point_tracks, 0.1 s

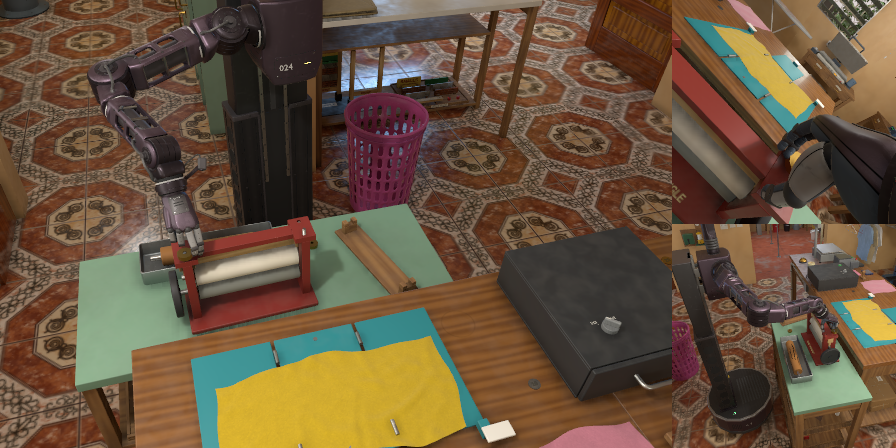R -304 41 1249, -2 75 66, 43 60 -67, 41, tips 13 11 104, 20 67 105, 7 63 104, -8 34 55, -18 33 50. Base. Camera 1080, 2 -75 -66
0: (183.3, 198.5, 1.169)
1: (188.2, 233.5, 1.269)
2: (196.0, 251.4, 1.228)
3: (0.013, 0.011, 0.104)
4: (0.020, 0.067, 0.105)
5: (0.007, 0.063, 0.104)
6: (-0.008, 0.034, 0.055)
7: (-0.018, 0.033, 0.050)
base: (0.000, 0.000, 0.000)

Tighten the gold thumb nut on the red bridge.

0: (174.2, 207.9, 1.150)
1: (179.5, 241.9, 1.252)
2: (187.6, 261.9, 1.208)
4: (0.020, 0.068, 0.106)
5: (0.006, 0.072, 0.106)
7: (-0.017, 0.033, 0.050)
